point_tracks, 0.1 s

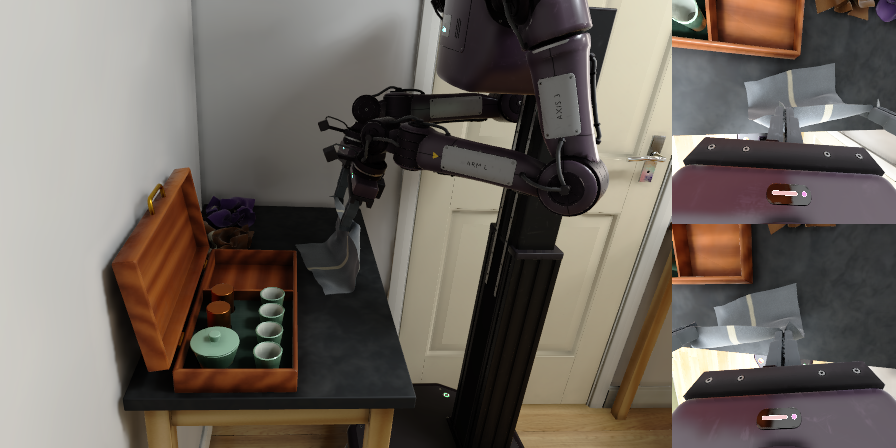R 10 -78 1260, -29 93 22, -20 -28 94, 2. L 24 -10 1115, -32 79 53, -3 -56 83, 2. Base. Camera 600, 6 -91 -41
0: (353.8, 144.3, 1.234)
1: (340.0, 192.3, 1.250)
2: (338.2, 190.3, 1.270)
10: (365.1, 172.2, 1.051)
11: (345.7, 215.7, 1.124)
12: (346.2, 221.4, 1.105)
base: (0.000, 0.000, 0.000)

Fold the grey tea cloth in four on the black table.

0: (357.5, 147.5, 1.238)
1: (344.9, 195.5, 1.255)
2: (343.2, 193.7, 1.274)
10: (369.9, 176.0, 1.056)
11: (351.3, 219.6, 1.128)
12: (351.8, 224.7, 1.111)
